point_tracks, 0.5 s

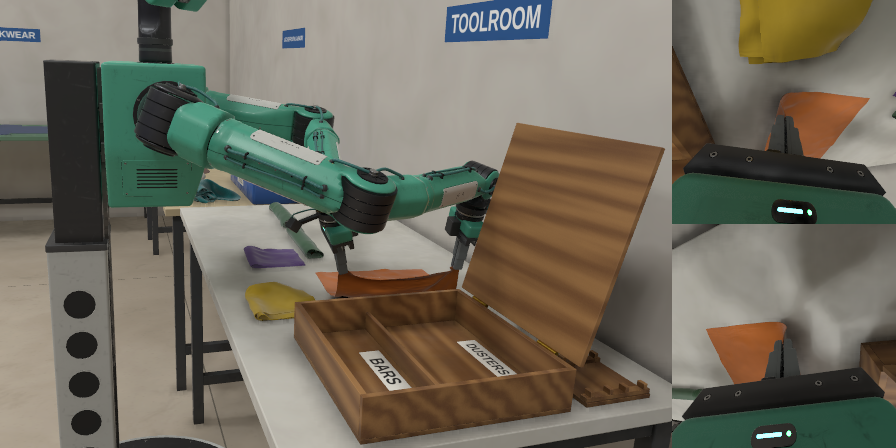R 282 90 1492, -14 89 42, 23 45 -86, 2. L 13 96 1425, 14 86 49, -25 -44 86, 1. Base. Camera 1378, 4 -97 -24
0: (468.2, 215.5, 1.441)
1: (454.6, 259.7, 1.501)
2: (458.3, 264.4, 1.482)
10: (333.2, 219.5, 1.367)
11: (339.7, 263.9, 1.435)
12: (342.2, 268.8, 1.416)
base: (0.000, 0.000, 0.000)

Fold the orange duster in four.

0: (472.1, 228.0, 1.422)
1: (457.8, 271.4, 1.486)
2: (461.7, 276.8, 1.466)
10: (335.2, 233.5, 1.349)
11: (341.7, 277.1, 1.419)
12: (344.0, 282.0, 1.402)
